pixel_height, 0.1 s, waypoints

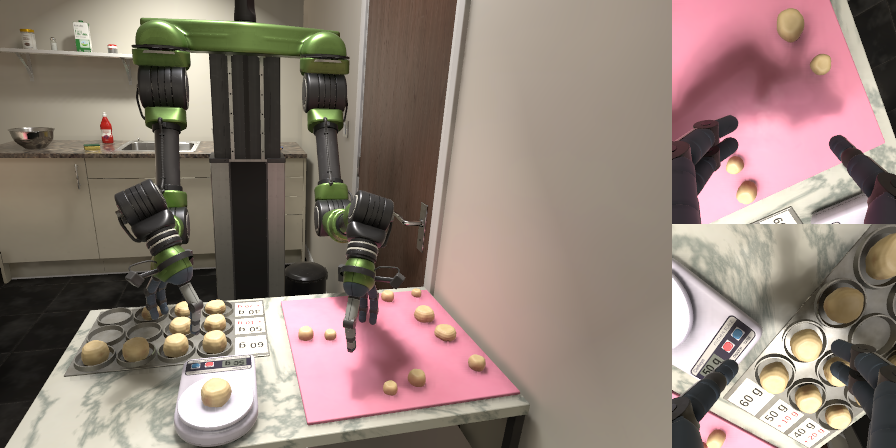R -299 456 733, 0 100 1, -85 0 53, 88, tips 0 -53 145, 12 52 147, -12 52 146. L 66 465 729, 6 100 -2, -36 0 -93, 87, tips 0 53 146, 12 -51 147, -12 -52 146. Base. Camera 563, 1 32 95, 100 -4 0

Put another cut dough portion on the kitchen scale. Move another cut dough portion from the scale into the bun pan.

R188333107499500500499t500500500i500500500m500500500 L395317098501501500499t500500500i500500500m500500501 B500500500
